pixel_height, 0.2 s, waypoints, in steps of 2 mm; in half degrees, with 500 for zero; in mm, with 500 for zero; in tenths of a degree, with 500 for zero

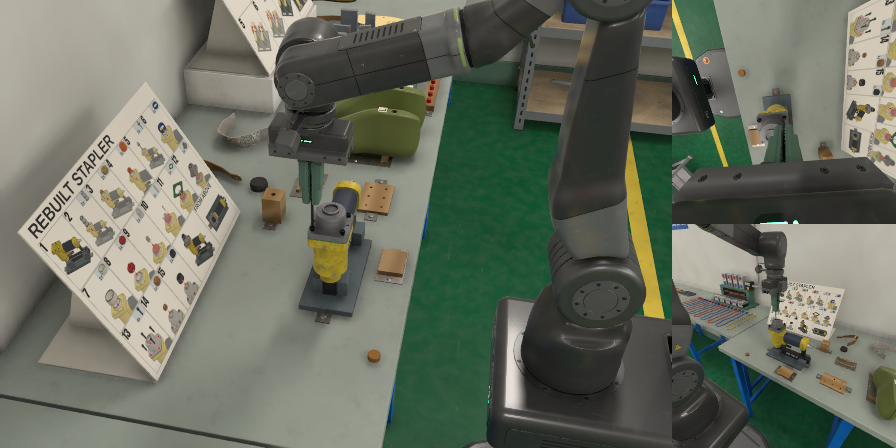R -31 646 881, 0 100 0, -98 0 22, 3. Base. Camera 1673, 0 62 78, 100 -1 0

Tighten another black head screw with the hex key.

R311194513500447500497
